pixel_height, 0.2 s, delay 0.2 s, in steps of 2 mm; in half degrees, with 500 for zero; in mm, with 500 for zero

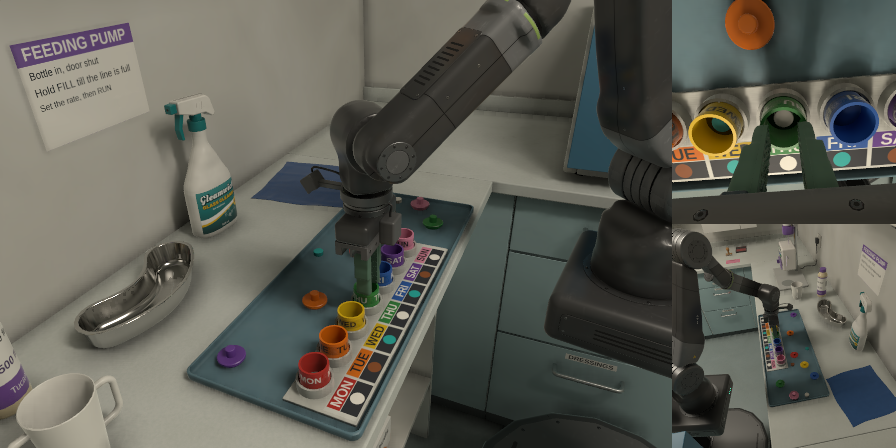R 27 433 599, 0 100 0, 43 0 90, 21. Camera 1371, -2 49 87, 100 5 0

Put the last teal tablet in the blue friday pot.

R359265475500500500506
